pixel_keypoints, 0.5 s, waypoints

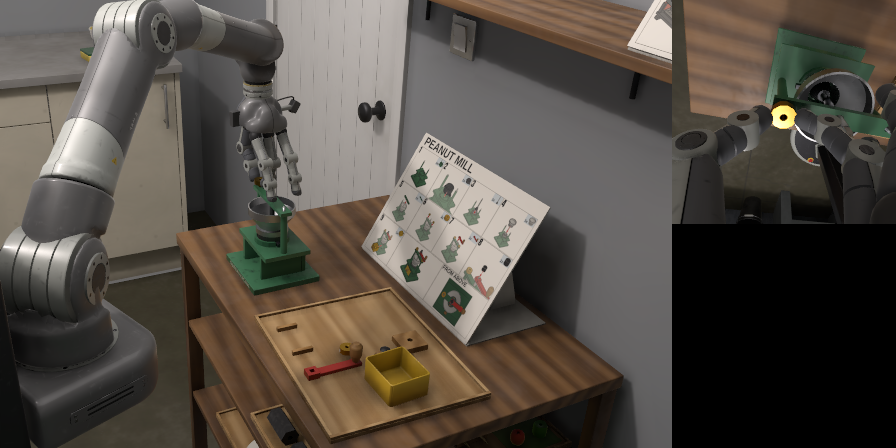R -162 -104 1657, -2 90 43, 59 36 -72, 20, tips 0 -23 175, 30 94 176, 0 20 178, -30 95 176. Camera 855, 4 -89 -45

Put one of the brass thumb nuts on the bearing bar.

R424347500428421504420433497t500498500i500500500m500502500r500500500
